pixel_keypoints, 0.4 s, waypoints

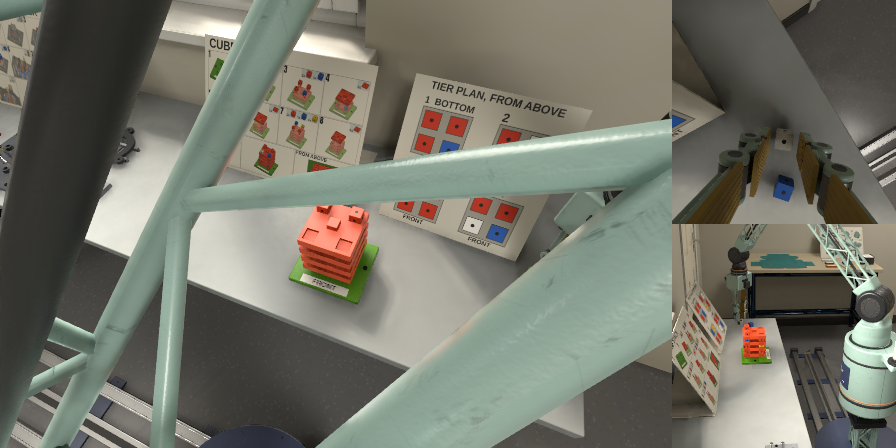R 382 117 597, 4 58 81, 46 71 -54, 34. Camera 619, -4 -59 -81

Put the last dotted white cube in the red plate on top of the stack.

R743554526700591512715614532
